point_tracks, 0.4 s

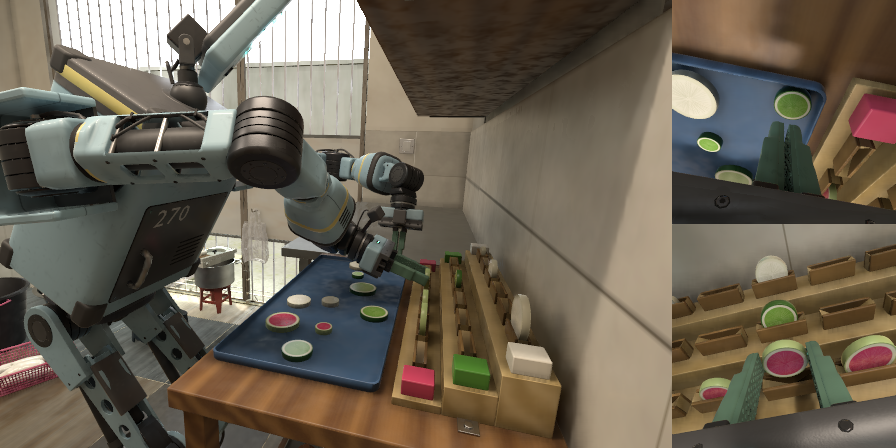R 174 102 710, 90 41 -17, -27 19 -94, 40. L 158 81 911, -14 98 -12, 95 10 -30, 3. Base. Camera 310, 3 -98 -21
0: (366.9, 248.6, 0.731)
1: (421.5, 269.0, 0.739)
2: (420.3, 278.7, 0.682)
10: (401.3, 209.1, 0.925)
11: (400.3, 254.9, 0.907)
12: (391.4, 253.8, 0.914)
base: (0.000, 0.000, 0.000)

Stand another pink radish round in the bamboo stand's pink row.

0: (366.9, 250.8, 0.733)
1: (421.4, 271.3, 0.739)
2: (420.1, 281.2, 0.684)
10: (401.2, 211.9, 0.927)
11: (400.9, 257.7, 0.909)
12: (390.7, 256.4, 0.917)
